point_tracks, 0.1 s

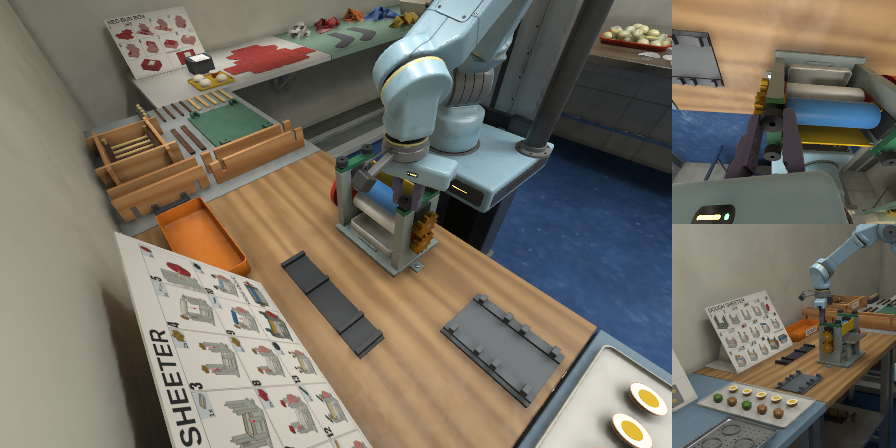R 112 -47 523, 8 71 70, -82 -36 45, 23. Base. Camera 539, -6 -71 -70
0: (405.4, 132.1, 0.440)
1: (411.2, 200.1, 0.514)
2: (388.4, 192.2, 0.533)
base: (0.000, 0.000, 0.000)

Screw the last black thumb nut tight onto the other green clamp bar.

0: (406.9, 131.2, 0.441)
1: (405.4, 198.0, 0.519)
2: (397.2, 192.3, 0.531)
